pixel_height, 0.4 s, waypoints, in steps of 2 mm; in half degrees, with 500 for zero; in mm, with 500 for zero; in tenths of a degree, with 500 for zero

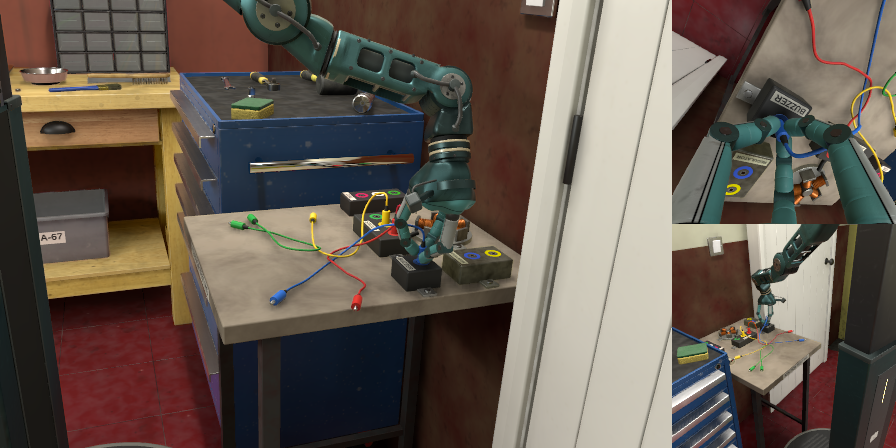R 146 391 917, -19 96 21, -38 -26 89, 7, tips 0 -14 151, 8 4 149, -11 6 151. Base. Camera 1246, 1 36 93, 100 -3 0

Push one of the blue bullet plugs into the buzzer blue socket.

R420249428500500500498t500512494i487492492m515491491 B500500500
